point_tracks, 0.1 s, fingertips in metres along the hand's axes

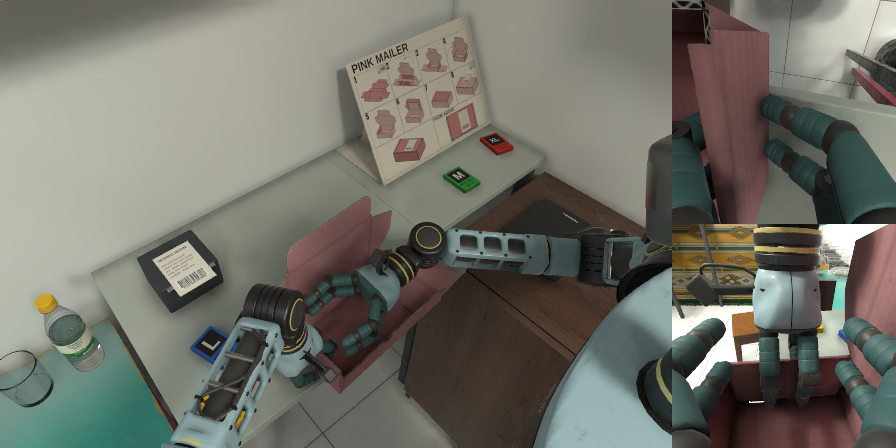R -8 165 782, -76 57 -30, -63 -56 53, 82, tips 19 -49 131, 19 49 131, -19 49 131, -19 -49 132. L -49 255 824, 16 62 77, -69 63 -36, 5, tips 19 -9 126, 19 -30 131, -19 -32 131, -19 -8 128. Base. Camera 1639, -1 -69 -72
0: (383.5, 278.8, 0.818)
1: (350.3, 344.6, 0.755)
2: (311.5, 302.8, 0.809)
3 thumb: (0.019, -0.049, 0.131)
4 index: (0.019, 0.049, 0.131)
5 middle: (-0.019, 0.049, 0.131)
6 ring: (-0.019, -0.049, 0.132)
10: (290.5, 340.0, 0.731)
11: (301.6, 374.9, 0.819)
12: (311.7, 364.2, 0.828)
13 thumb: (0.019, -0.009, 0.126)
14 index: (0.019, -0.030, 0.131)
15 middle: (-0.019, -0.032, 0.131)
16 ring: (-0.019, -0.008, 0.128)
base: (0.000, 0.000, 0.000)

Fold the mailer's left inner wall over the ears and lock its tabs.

0: (370.9, 293.6, 0.818)
1: (336.4, 360.6, 0.755)
2: (298.8, 317.7, 0.809)
5 middle: (-0.019, 0.049, 0.130)
10: (290.0, 340.6, 0.731)
11: (300.7, 376.0, 0.819)
12: (312.1, 364.7, 0.828)
13 thumb: (0.019, -0.006, 0.128)
14 index: (0.018, -0.029, 0.130)
15 middle: (-0.020, -0.034, 0.132)
16 ring: (-0.019, -0.010, 0.126)
